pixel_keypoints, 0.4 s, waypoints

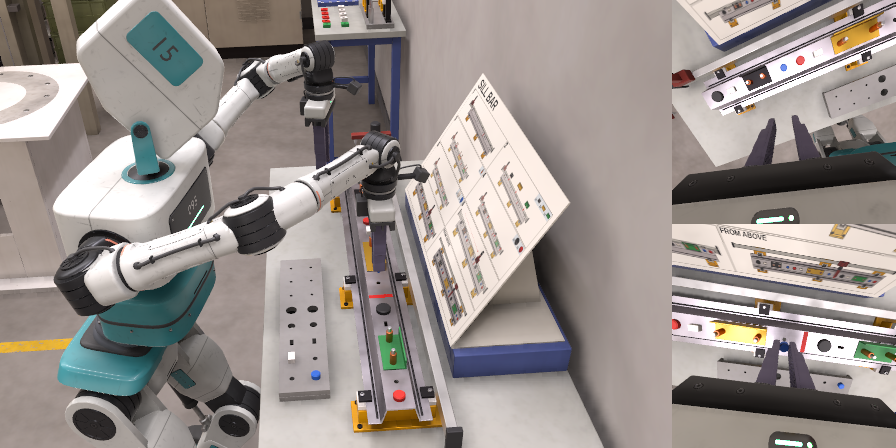R 88 78 1413, 3 84 55, 6 55 -83, 17. L -31 -151 1637, 3 84 54, -18 54 -82, 30. Base. Camera 982, -3 -84 -55

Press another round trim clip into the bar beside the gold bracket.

R542487502540555497541563507 L484336500 B500500500
